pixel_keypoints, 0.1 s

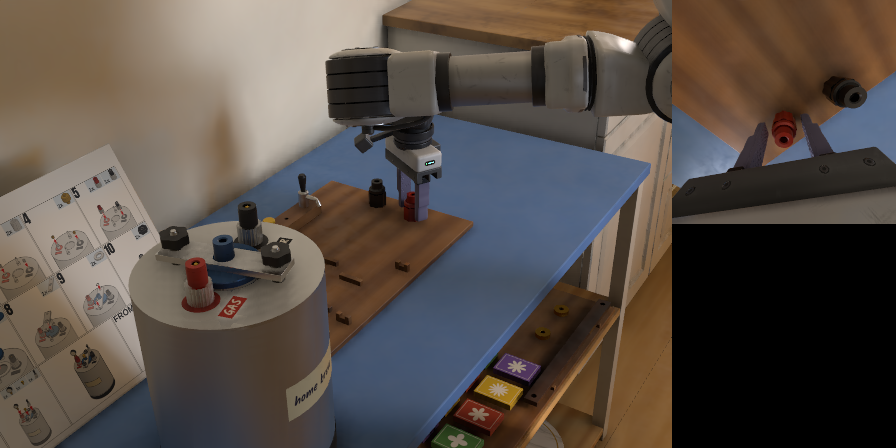R 132 -31 1506, 5 86 50, -42 -44 79, 47. Base. Camera 776, -5 -86 -51

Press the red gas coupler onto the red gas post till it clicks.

R575378500585485500566461500 B500500500
